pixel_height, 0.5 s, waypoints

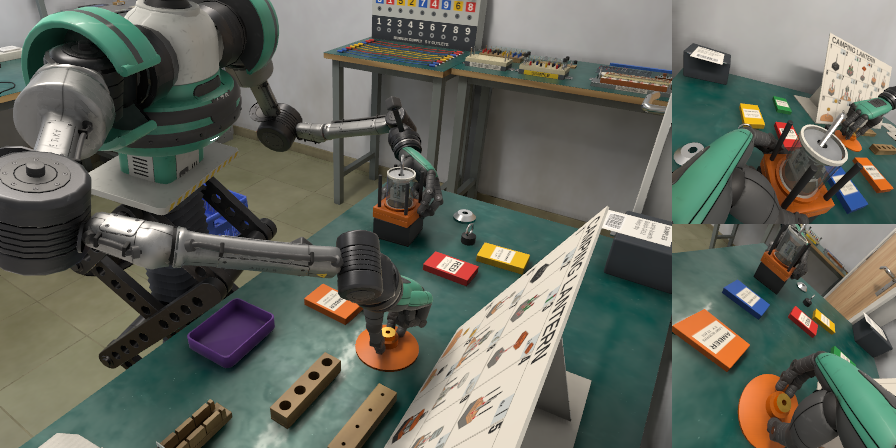R 71 535 570, 1 100 0, 57 0 82, 31, tips 15 25 124, 24 72 125, 6 71 125, -10 42 56, -22 41 51. L 128 501 907, -48 53 -70, -82 0 57, 70, tips 15 -5 125, 23 -90 127, 6 -90 125, -10 -43 56, -22 -42 51. Base. Camera 561, 0 52 86, 100 1 0

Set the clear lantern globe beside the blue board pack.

R387335026501501500512t500493500i500504500m500505500r500498508l501498507 L402203060501500500485t502475498i499512500m500512498r500501500l501501501 B500500500
